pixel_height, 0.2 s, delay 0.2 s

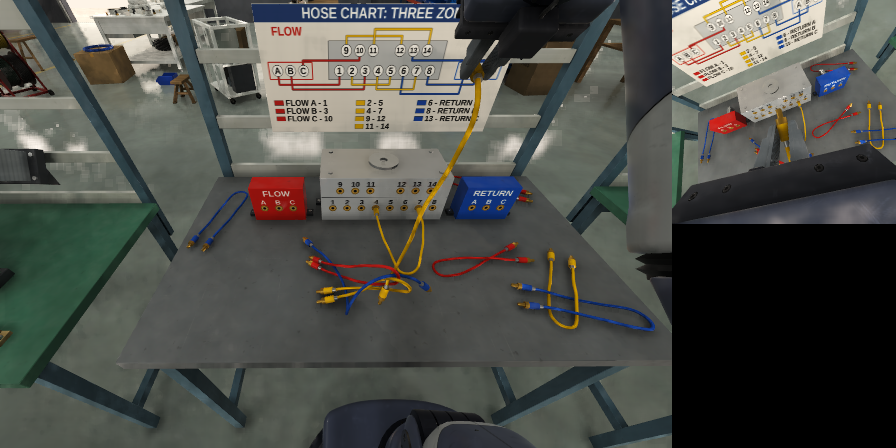R 178 89 378, 6 73 68, 100 0 -10, 15. Base. Head 0 44. Camera 585, 0 69 72, 100 0 0

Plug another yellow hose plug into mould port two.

R484101453495505500485 B500500500 E499500
